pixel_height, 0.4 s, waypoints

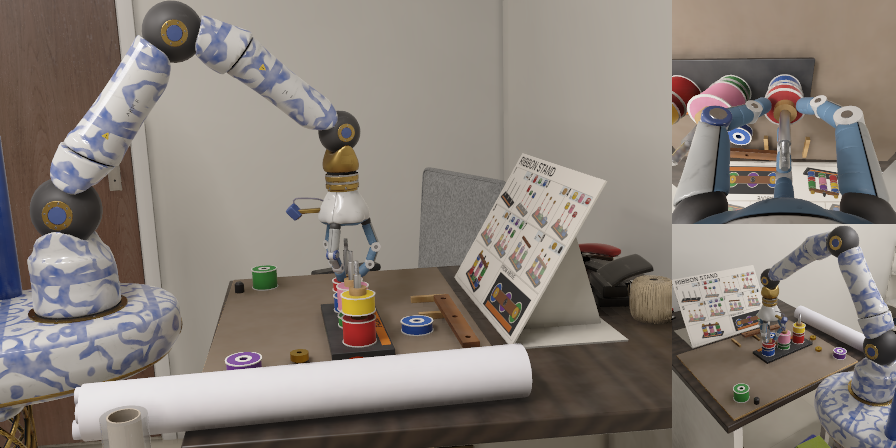R 2 352 1312, 1 100 0, 43 0 90, 34, tips 0 -25 146, 22 12 146, -21 12 146. Base. Camera 449, -1 20 98, 100 5 0

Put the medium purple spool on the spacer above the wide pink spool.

R338239159501500500510t500494500i506504501m493504501 B501500500
